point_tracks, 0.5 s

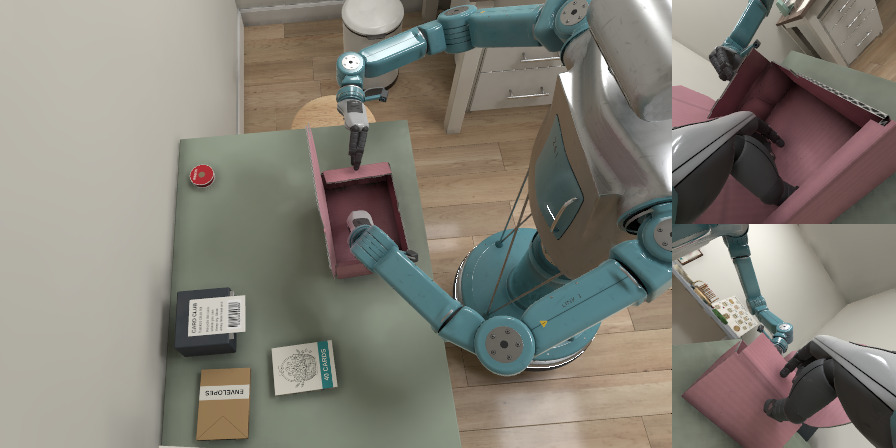R 44 -140 1247, -6 96 28, 7 28 -96, 25, tips 15 19 124, 15 74 125, 6 44 75. L 47 43 1238, -11 46 88, 16 88 -44, 48, tips 13 -3 124, 14 -88 125, 6 -44 73. Base. Camera 1143, -4 -45 -89
0: (358.5, 106.9, 1.214)
1: (353.5, 159.4, 1.269)
2: (355.5, 162.8, 1.226)
3: (0.015, 0.019, 0.124)
4: (0.015, 0.074, 0.125)
5: (0.006, 0.044, 0.075)
10: (364.6, 216.9, 1.132)
11: (358.6, 256.1, 1.222)
12: (353.4, 228.7, 1.253)
13: (0.013, -0.003, 0.124)
14: (0.014, -0.088, 0.125)
15: (0.006, -0.044, 0.073)
base: (0.000, 0.000, 0.000)

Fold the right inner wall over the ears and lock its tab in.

0: (361.8, 123.3, 1.185)
1: (353.9, 166.6, 1.272)
2: (356.7, 176.8, 1.237)
4: (0.016, 0.074, 0.126)
5: (0.006, 0.044, 0.074)
10: (364.8, 221.6, 1.145)
11: (359.5, 260.5, 1.235)
12: (354.4, 232.5, 1.266)
13: (0.015, -0.002, 0.124)
14: (0.015, -0.091, 0.125)
